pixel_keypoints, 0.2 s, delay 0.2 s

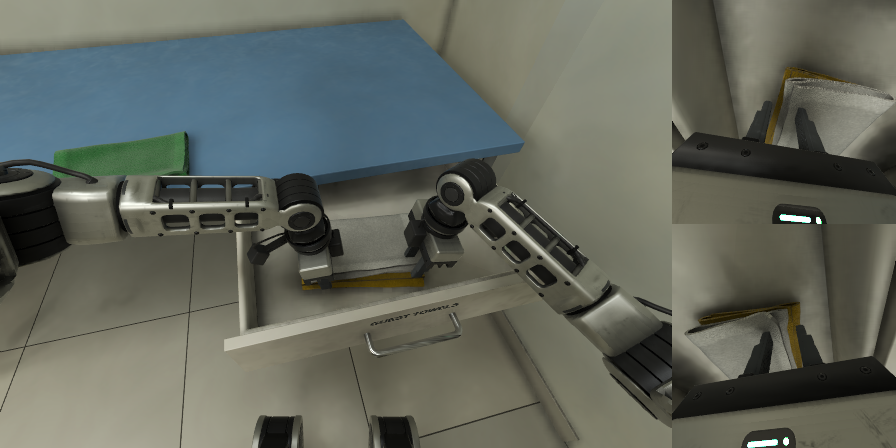R 151 73 586, -14 61 78, 13 79 -60, 34. L -22 92 572, 14 58 80, -13 -79 60, 34. Base. Head 0 52. Camera 1222, 0 -62 -79

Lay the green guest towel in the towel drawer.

R608481440576522453584561453 L473503438484539452488579451 B500500500
